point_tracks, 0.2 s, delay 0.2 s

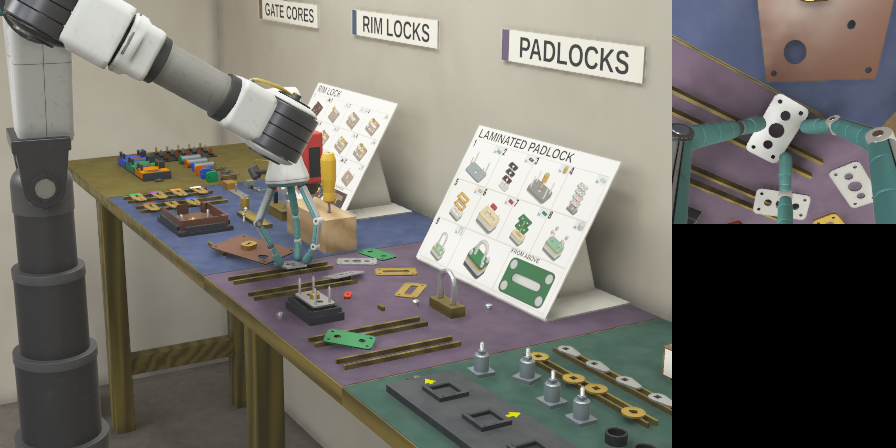R -80 67 2069, 8 99 13, 91 -13 40, 41, tips 0 -29 198, 21 15 198, -21 14 198. Base. Camera 628, -1 -96 -26
0: (288.0, 196.3, 2.054)
1: (278.8, 260.1, 2.057)
2: (307.9, 255.6, 2.082)
3: (0.000, -0.029, 0.198)
4: (0.021, 0.015, 0.198)
5: (-0.021, 0.014, 0.198)
base: (0.000, 0.000, 0.000)

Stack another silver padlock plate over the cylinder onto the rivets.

0: (288.3, 188.1, 2.042)
1: (282.8, 251.7, 2.049)
2: (304.8, 248.3, 2.067)
3: (0.000, -0.025, 0.197)
4: (0.020, 0.011, 0.197)
5: (-0.020, 0.011, 0.197)
